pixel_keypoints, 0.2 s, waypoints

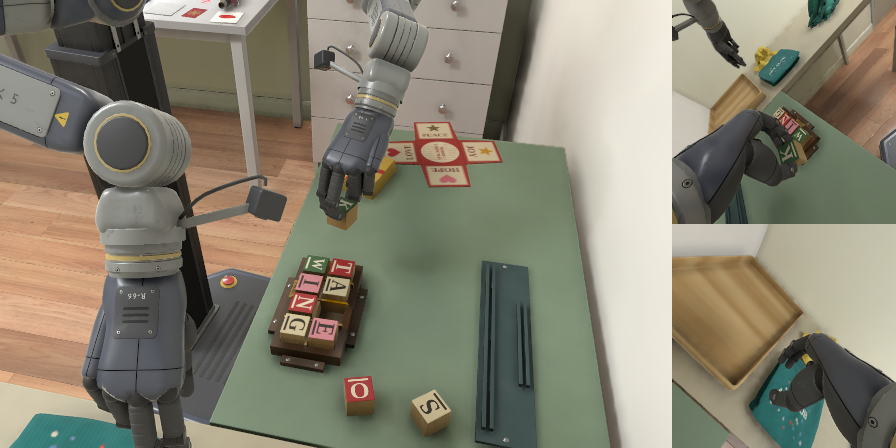R -140 168 506, 0 76 65, 2 65 -76, 42, tips 15 18 125, 23 76 126, 6 75 125, -10 40 66, -21 39 59. L 10 -32 832, -4 80 60, 49 -51 71, 30, tips 15 -23 125, 24 -68 126, 6 -69 125, -10 -41 60, -22 -41 54. Base. Camera 626, -1 -76 -65

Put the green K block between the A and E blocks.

R314650500350738497337826504t500500500m500500500r500500500l500500500 L506387450507491448498511456t501494499i499504499m500502499r500500500l501501501 B500500500
